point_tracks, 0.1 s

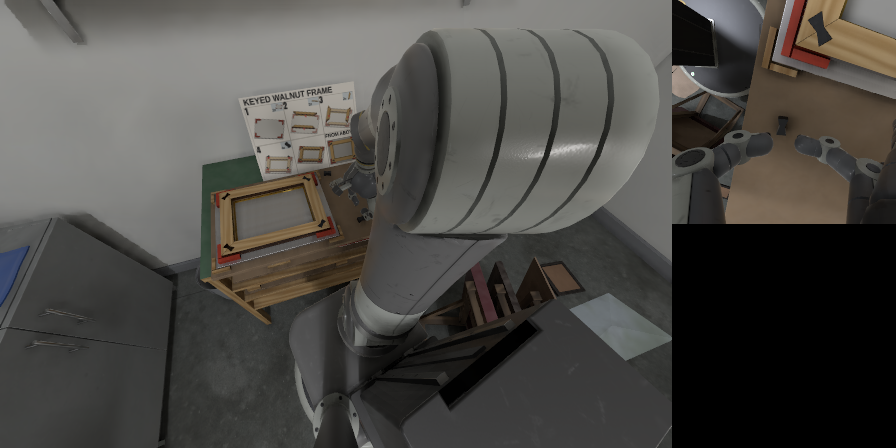R 77 -51 723, -1 56 83, -51 -71 48, 23, tips 0 -24 158, 30 124 157, 0 22 160, -30 125 156. Base. Head -29 56. Camera 663, 0 -56 -83
0: (363.1, 180.5, 0.623)
1: (362.8, 211.8, 0.713)
2: (355.2, 202.7, 0.733)
3: (0.000, -0.024, 0.158)
4: (0.030, 0.124, 0.157)
5: (0.000, 0.022, 0.160)
6: (-0.030, 0.125, 0.156)
base: (0.000, 0.000, 0.000)
head: (-0.511, 0.971)

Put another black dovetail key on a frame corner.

0: (366.1, 185.1, 0.644)
1: (365.4, 214.9, 0.734)
2: (358.7, 205.6, 0.755)
3: (0.000, -0.025, 0.158)
head: (-0.510, 0.969)
